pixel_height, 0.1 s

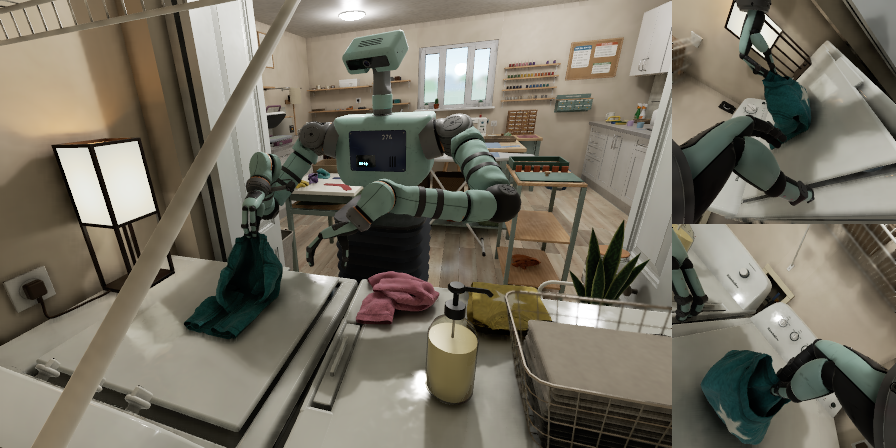R -225 302 763, -7 96 -27, -20 -28 -94, 0, tips 11 34 105, 17 42 105, 4 44 105. L -40 363 708, -20 97 -13, 97 22 10, 66, tips 13 0 105, 17 -79 105, 3 -79 105. Base. Camera 470, -2 35 94, 100 6 0

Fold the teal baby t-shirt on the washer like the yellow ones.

R257235156497504501500t504526488i500484492m500492496 L327261107500500500501t500500500i500499500m500500500 B500500500
